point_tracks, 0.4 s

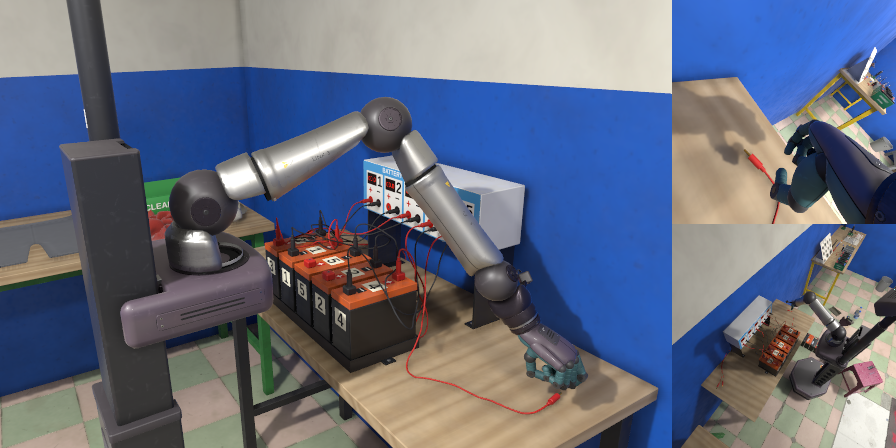R 411 306 1035, 6 92 38, 84 16 -51, 11, tips 18 28 106, 17 66 108, 7 43 74, -10 40 66, -21 39 60. Base. Camera 1502, -2 -95 -32
0: (557.5, 330.7, 0.989)
1: (543.0, 381.9, 1.043)
2: (560.3, 387.0, 1.027)
3: (0.018, 0.028, 0.106)
4: (0.017, 0.066, 0.108)
5: (0.007, 0.043, 0.074)
6: (-0.010, 0.040, 0.066)
7: (-0.021, 0.039, 0.060)
base: (0.000, 0.000, 0.000)

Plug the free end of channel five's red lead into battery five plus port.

0: (557.0, 337.3, 1.007)
1: (542.7, 387.3, 1.060)
2: (559.8, 392.5, 1.044)
5: (0.006, 0.044, 0.074)
